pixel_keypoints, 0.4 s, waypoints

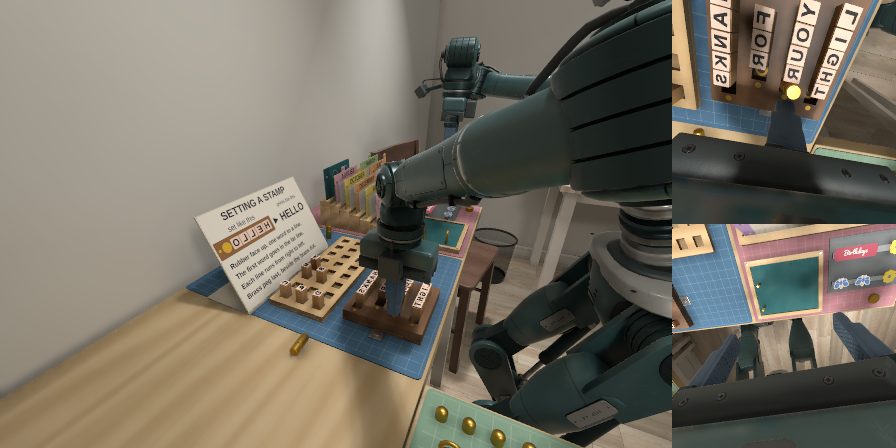R 275 -179 786, 1 91 40, 38 -38 84, 110. L 96 135 533, 1 92 40, 88 18 -44, 0. Base. Camera 387, -1 -91 -40

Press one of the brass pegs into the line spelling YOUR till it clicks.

R618310500 L563502475564605477551600478 B500500500
